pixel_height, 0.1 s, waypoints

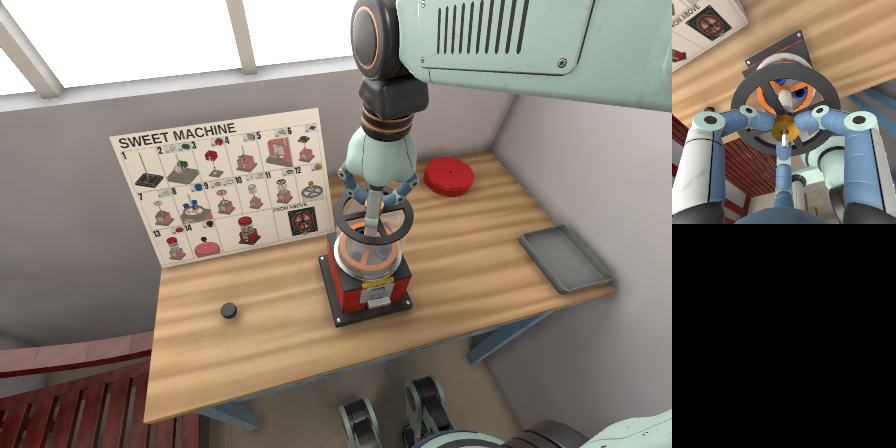R 59 360 314, 0 100 0, 76 0 -65, 24, tips 0 -20 132, 18 10 132, -17 10 132. Base. Camera 619, 0 79 62, 100 0 0

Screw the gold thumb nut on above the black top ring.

R372208260501465500510t500495500i504502500m495502500 B501499500
